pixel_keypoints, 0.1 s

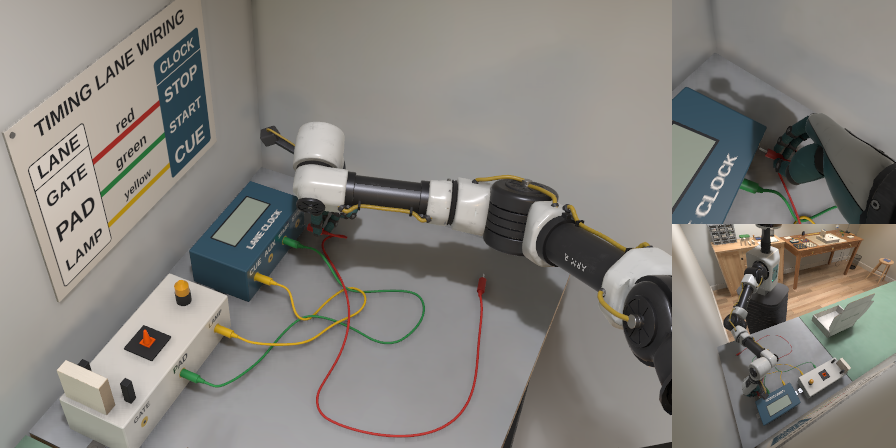R -25 4 1470, -21 83 52, 51 -37 78, 5, tips 15 36 124, 24 57 125, 6 56 125, -10 42 56, -22 42 51. Base. Camera 1052, 1 -73 -68

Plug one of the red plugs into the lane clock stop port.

R496411501479504502484497500t502518493i498492497m500491496r500500501l501499501 B500500500
